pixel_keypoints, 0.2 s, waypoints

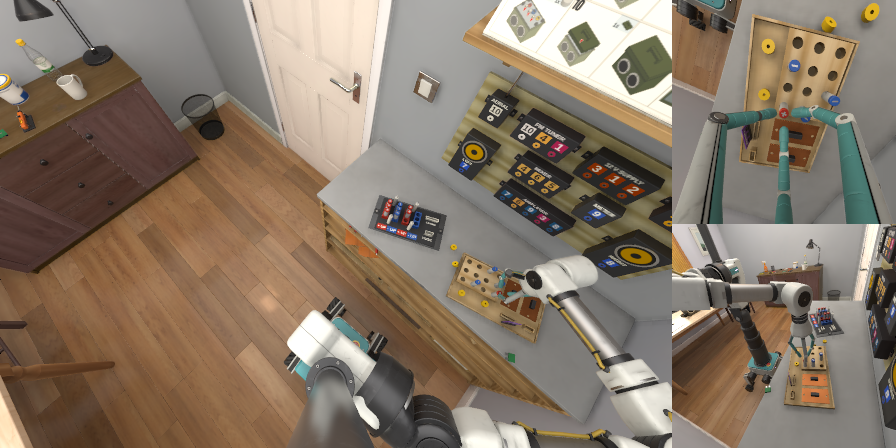R 588 238 933, 0 40 92, 75 -61 26, 26, tips 0 -19 199, 17 10 199, -17 10 199. Base. Camera 1046, -1 -40 -91

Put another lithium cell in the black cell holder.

R685591518660605518667596514t500500500i500500500m500500499 B500500500
